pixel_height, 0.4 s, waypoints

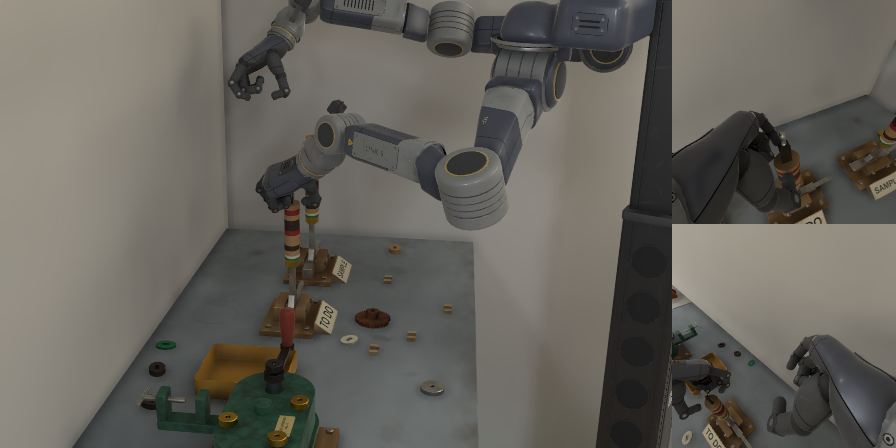R -139 386 1740, 14 87 -48, -96 0 -27, 24, tips 16 20 107, 17 74 107, 7 44 74, -10 40 66, -21 39 59. L -77 547 1603, 9 87 49, 98 0 -19, 25, tips 16 -19 106, 16 -74 108, 7 -44 73, -10 -42 64, -21 -39 59. Base. Camera 782, 0 34 94, 100 -1 0

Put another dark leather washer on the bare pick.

R261101396500500500499t501500500i500500500m500500500r500500500l499500500 L237235224496483500500t500500500i500499500m500500500r500501501l500500500 B500500500
